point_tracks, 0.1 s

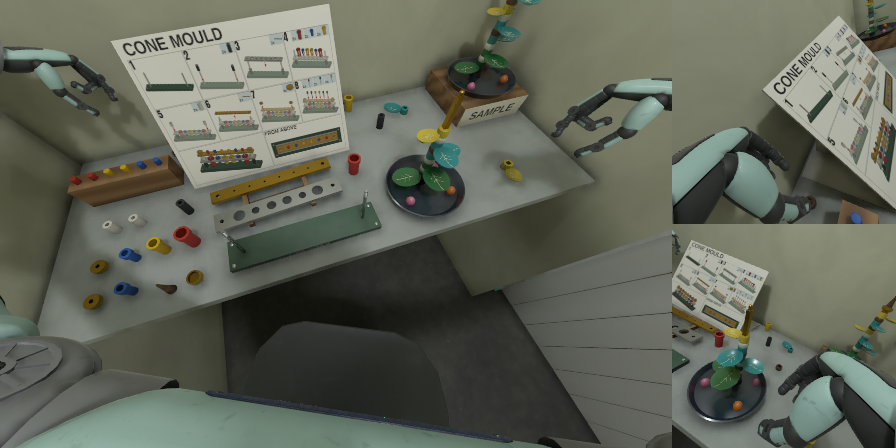R 370 -131 351, -38 54 75, -32 -84 44, 20, tips 12 17 104, 13 62 106, 5 36 62. L -465 -241 444, 32 53 79, -31 84 -44, 21, tips 12 -16 105, 13 -62 105, 6 -36 62. Base. Camera 465, -3 -46 -89
0: (691.1, 54.8, 0.262)
1: (581.1, 148.1, 0.343)
2: (561.0, 130.9, 0.360)
3: (0.012, 0.017, 0.104)
4: (0.013, 0.062, 0.106)
5: (0.005, 0.036, 0.062)
10: (13.0, 28.3, 0.350)
11: (92.6, 107.9, 0.435)
12: (108.5, 95.4, 0.453)
13: (0.012, -0.016, 0.105)
14: (0.013, -0.062, 0.105)
15: (0.006, -0.036, 0.062)
base: (0.000, 0.000, 0.000)

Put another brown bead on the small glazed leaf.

0: (691.0, 54.9, 0.262)
1: (581.1, 148.1, 0.343)
2: (560.9, 130.9, 0.360)
5: (0.005, 0.037, 0.062)
10: (52.4, 62.6, 0.406)
11: (117.3, 126.6, 0.492)
12: (129.7, 114.5, 0.511)
